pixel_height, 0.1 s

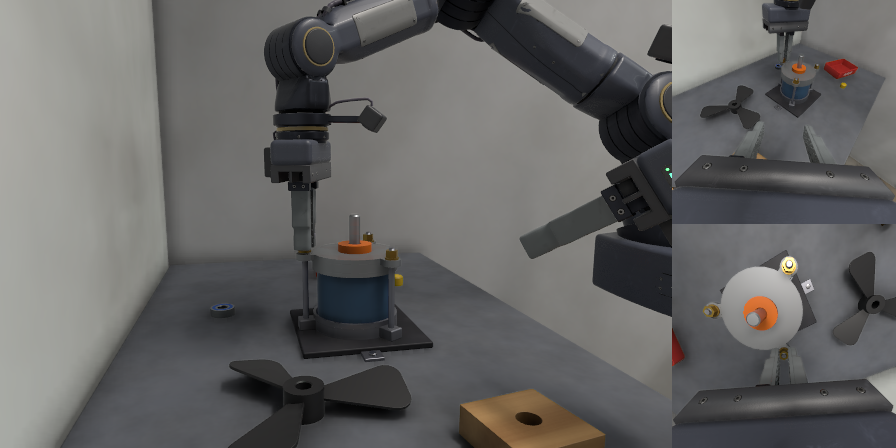R -40 112 601, 0 100 0, -20 0 -98, 12. L 187 78 421, -64 53 55, 65 0 76, 56. Base. Camera 235, 0 15 99, 100 1 0

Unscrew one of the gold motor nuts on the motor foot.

R304238124500513500515 L551235157 B500500500
